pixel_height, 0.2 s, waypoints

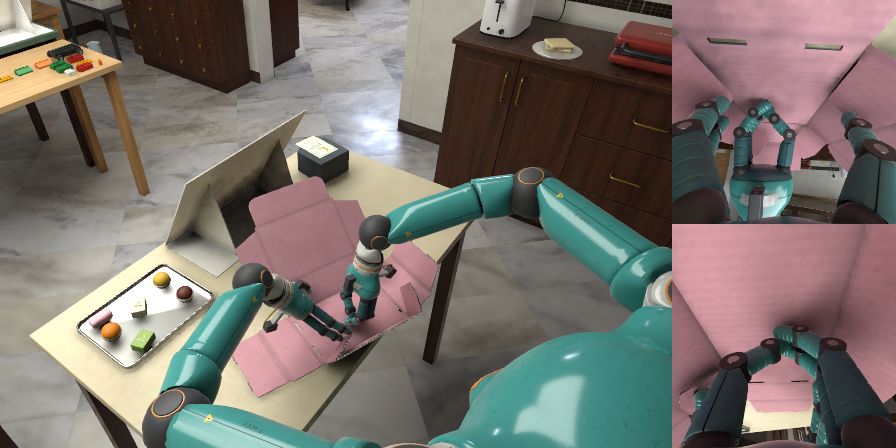R 41 881 722, -18 98 -11, 55 1 -83, 0, tips 0 1 141, 12 -3 141, -12 1 145. L -21 848 712, 54 77 35, -55 0 84, 125, tips 0 73 144, 12 -67 147, -12 -71 146. Base. Camera 897, 0 64 77, 100 -1 0

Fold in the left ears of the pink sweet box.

R352320006499500500500t500501500i500502503m500496499 L316314048501500498481t500488502i500504500m500513501 B500500500
